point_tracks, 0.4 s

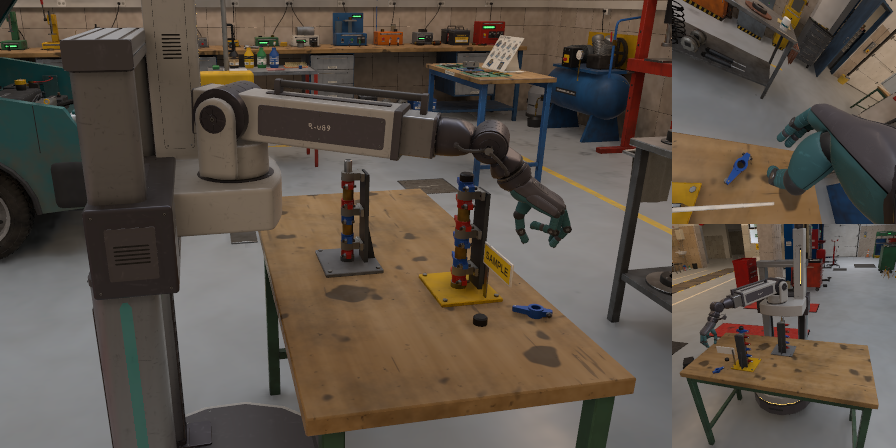R 405 28 1232, 3 89 45, 98 8 -21, 38, tips 15 21 122, 24 74 123, 7 74 123, -8 32 78, -18 32 70. Base. Camera 637, 0 -94 -34
0: (545.9, 181.4, 1.178)
1: (523.2, 235.9, 1.238)
2: (553.4, 238.2, 1.226)
3: (0.015, 0.021, 0.122)
4: (0.024, 0.074, 0.123)
5: (0.007, 0.074, 0.123)
6: (-0.008, 0.032, 0.078)
7: (-0.018, 0.032, 0.070)
base: (0.000, 0.000, 0.000)

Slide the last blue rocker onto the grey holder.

0: (545.4, 181.2, 1.178)
1: (522.9, 235.7, 1.238)
2: (553.2, 238.0, 1.226)
4: (0.024, 0.073, 0.123)
6: (-0.008, 0.031, 0.078)
7: (-0.017, 0.032, 0.071)
base: (0.024, -0.020, 0.000)
